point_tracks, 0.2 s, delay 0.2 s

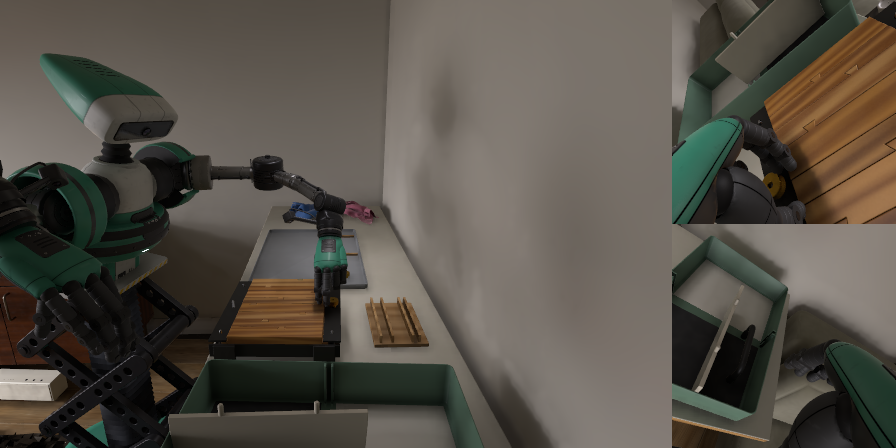R -298 130 479, -1 95 31, 98 7 -18, 96, tips 15 -12 123, 21 106 124, 4 106 125, -13 107 122, -28 104 102. L -30 169 969, 1 95 30, 0 -30 95, 32, tips 15 -25 124, 24 -68 125, 6 -75 127, -10 -41 66, -21 -39 60. Base. Camera 566, 0 -95 -30
0: (63.3, 237.6, 0.443)
1: (41.5, 327.4, 0.490)
2: (126.7, 338.9, 0.469)
3: (0.015, -0.012, 0.123)
4: (0.021, 0.106, 0.124)
5: (0.004, 0.106, 0.125)
6: (-0.013, 0.107, 0.122)
7: (-0.028, 0.104, 0.102)
10: (321.9, 246.6, 0.933)
11: (323.0, 288.7, 0.994)
12: (322.3, 298.8, 0.944)
13: (0.015, -0.025, 0.124)
14: (0.024, -0.068, 0.125)
15: (0.006, -0.075, 0.127)
16: (-0.010, -0.041, 0.066)
17: (-0.021, -0.039, 0.060)
base: (0.000, 0.000, 0.000)

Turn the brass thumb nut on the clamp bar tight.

0: (64.1, 236.5, 0.444)
1: (42.1, 326.4, 0.491)
2: (127.1, 337.7, 0.470)
10: (329.3, 251.7, 0.910)
11: (329.7, 294.7, 0.969)
12: (329.4, 304.9, 0.922)
13: (0.015, -0.024, 0.124)
14: (0.024, -0.069, 0.125)
15: (0.006, -0.069, 0.125)
base: (0.000, 0.000, 0.001)
